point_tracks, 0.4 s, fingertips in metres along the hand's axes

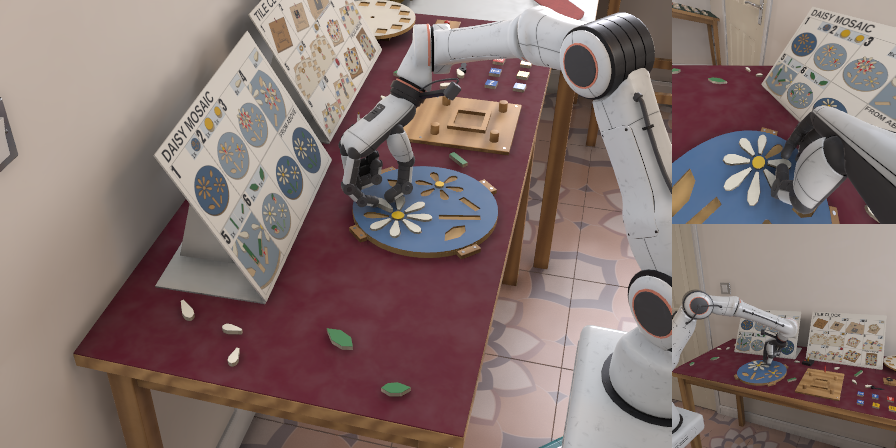R 80 -34 1608, 12 93 34, -95 21 -24, 3, tips 24 47 155, 26 80 158, 9 62 97, -14 58 86, -30 57 78. Base. Camera 969, -3 -79 -61
0: (372.0, 139.8, 1.567)
1: (385.1, 202.6, 1.611)
2: (373.4, 205.2, 1.605)
3 thumb: (0.024, 0.047, 0.155)
4 index: (0.026, 0.080, 0.158)
5 middle: (0.009, 0.062, 0.097)
6 ring: (-0.014, 0.058, 0.086)
7 little: (-0.030, 0.057, 0.078)
base: (0.000, 0.000, 0.000)

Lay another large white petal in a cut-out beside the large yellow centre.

0: (373.4, 141.4, 1.565)
1: (384.7, 203.5, 1.614)
2: (374.3, 205.8, 1.609)
3 thumb: (0.025, 0.051, 0.153)
4 index: (0.026, 0.076, 0.155)
5 middle: (0.009, 0.062, 0.098)
6 ring: (-0.014, 0.059, 0.086)
